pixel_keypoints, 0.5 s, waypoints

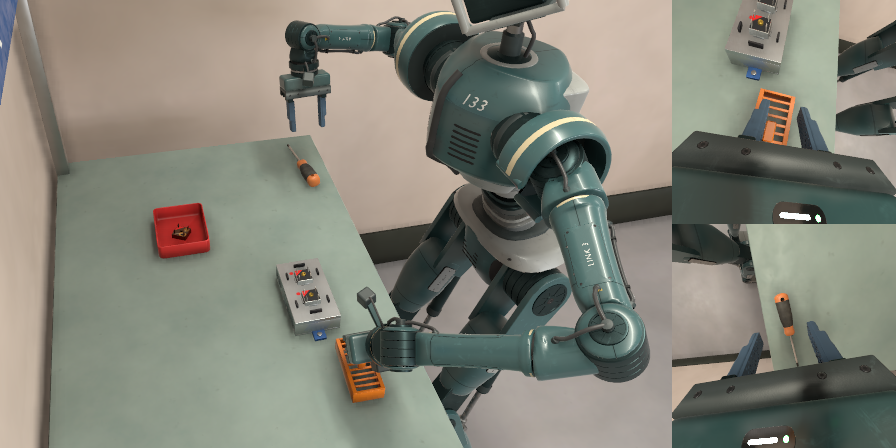R -69 -240 1641, 3 88 47, -93 20 -31, 62. L 51 212 1242, -23 11 97, 96 -14 24, 40. Base. Camera 1000, 4 -78 -63

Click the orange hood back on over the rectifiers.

R468276500488345501453353499 L544673466542664469509672470 B500500500
